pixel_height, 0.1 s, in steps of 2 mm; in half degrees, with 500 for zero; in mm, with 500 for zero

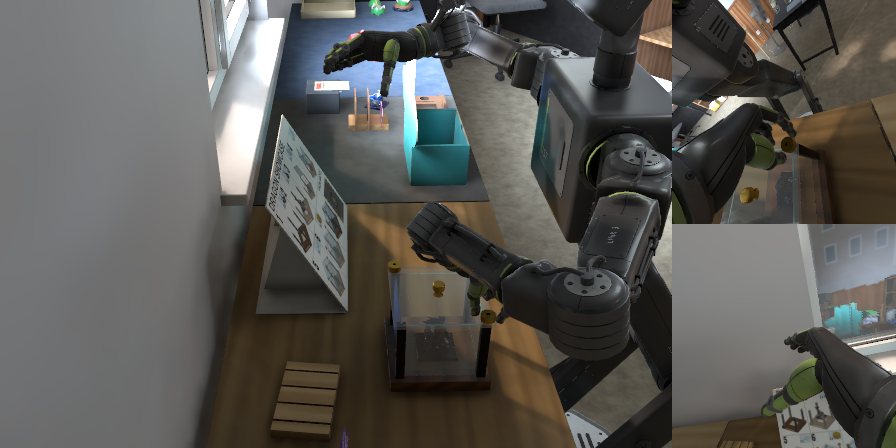R 28 477 1236, -50 47 -72, -86 -35 37, 96, tips 15 -12 123, 21 106 124, 4 106 125, -13 107 122, -28 104 102. L 239 783 921, 1 100 1, -93 1 -38, 3, tips -1 -35 124, 32 -62 125, 6 -44 70, -9 -41 63, -22 -40 57. Camera 1754, -1 54 84, 100 2 0

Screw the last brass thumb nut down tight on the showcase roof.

R356075639500500500500 L486312486500500500510t509508500i491493500m500500500r500500500l500500500
